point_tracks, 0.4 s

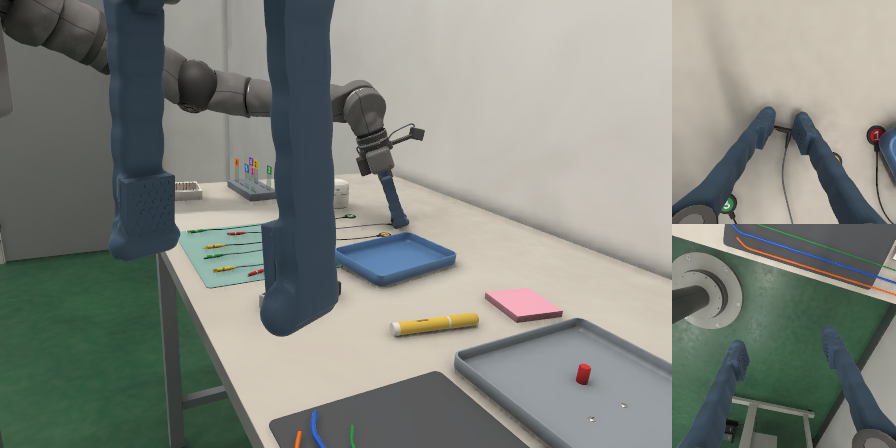R -53 12 210, -5 95 30, 80 22 -56, 85. L 134 -12 1042, 34 89 30, 2 31 -95, 21. Camera 320, 5 -95 -31
0: (202.7, -65.4, 0.173)
1: (141.3, 223.5, 0.239)
2: (305.0, 286.5, 0.180)
10: (380.4, 165.0, 1.006)
11: (399.3, 220.2, 1.022)
12: (396.6, 214.4, 1.061)

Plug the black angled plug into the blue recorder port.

0: (202.9, -65.4, 0.174)
1: (141.5, 223.4, 0.239)
2: (305.2, 286.2, 0.180)
10: (381.2, 142.8, 0.992)
11: (399.7, 199.3, 1.007)
12: (398.2, 194.7, 1.043)
